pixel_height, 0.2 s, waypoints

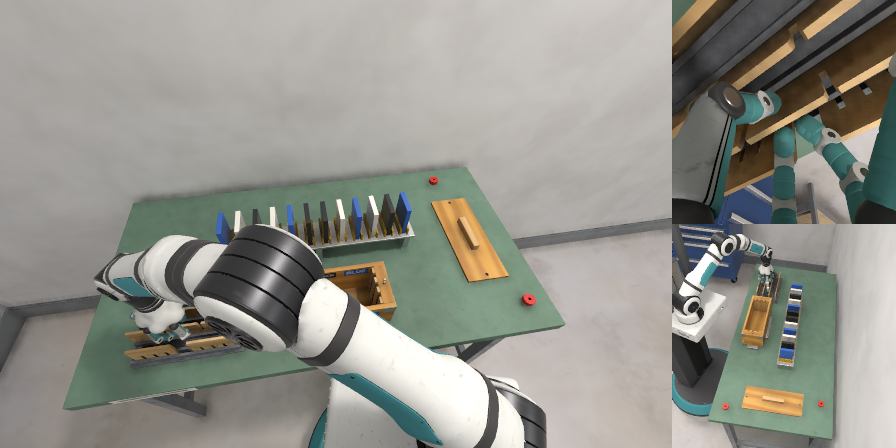R -384 745 263, 0 100 0, 15 0 -99, 20, tips 0 -18 147, 113 -37 129, 10 15 146, -10 14 146, -113 -37 129. Base. Camera 826, 0 79 62, 100 0 0

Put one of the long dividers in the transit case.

R180325075500500500492t500505500i500500500m498497500r503496500l500500500 B500500500
